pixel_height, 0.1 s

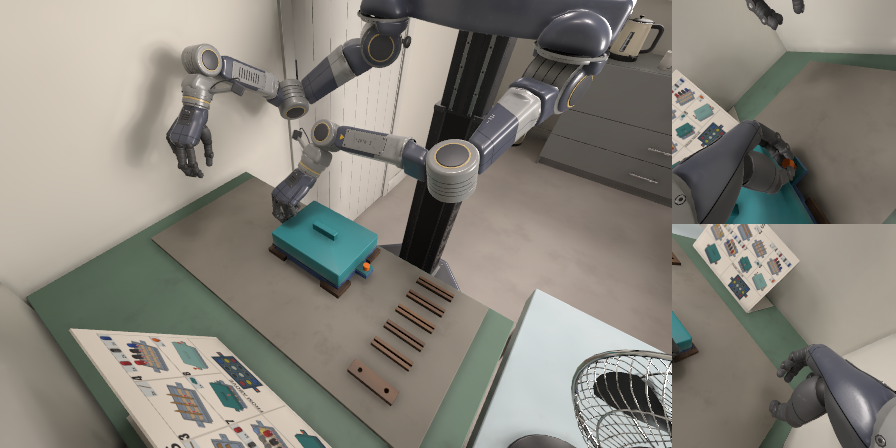R -316 451 657, 1 100 0, -31 0 -95, 34, tips 15 22 125, 24 71 125, 7 71 126, -10 40 66, -22 39 60. L -115 582 634, -3 100 1, 80 2 60, 6, tips 15 -37 124, 24 -58 125, 6 -58 125, -10 -43 56, -22 -42 51. Base. Camera 656, 1 70 72, 100 -2 0

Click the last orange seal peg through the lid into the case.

R202166205t500500500i500500500m500500500l500500500 L288216064500500500494t502479492i498512495m499511495r500500500l500500500 B500500500
